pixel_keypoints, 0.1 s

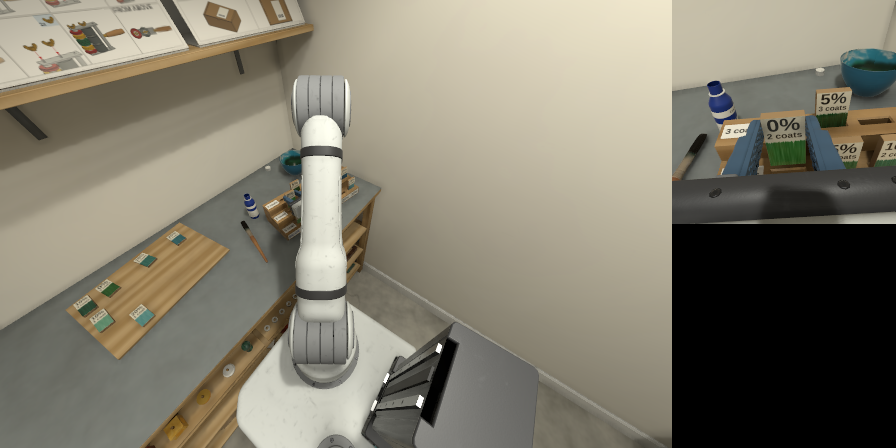R -172 -108 863, -67 -37 65, 72 -53 44, 39. Base. Camera 1574, 0 -65 -76

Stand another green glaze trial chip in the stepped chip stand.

R473475511452462520457459500 B500500500
